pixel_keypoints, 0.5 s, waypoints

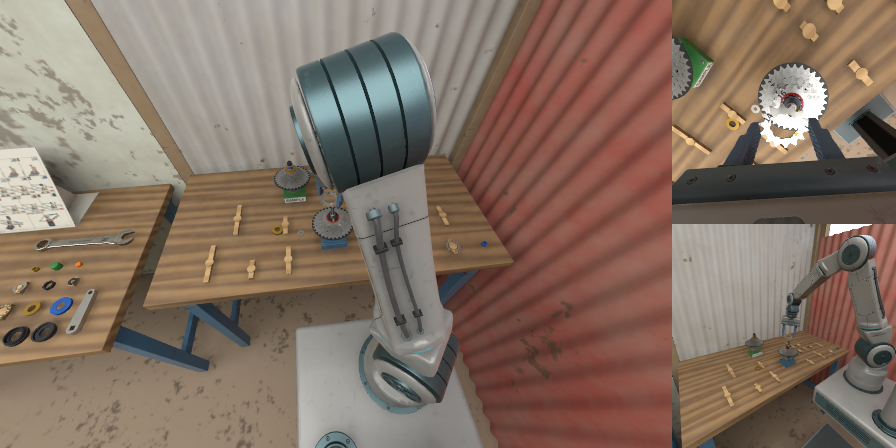R -18 -79 710, -6 57 82, 81 51 -29, 58. Base. Head -7 52. Camera 732, 0 -61 -79

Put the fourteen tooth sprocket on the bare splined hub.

R499440573488471564504490565 B500500500
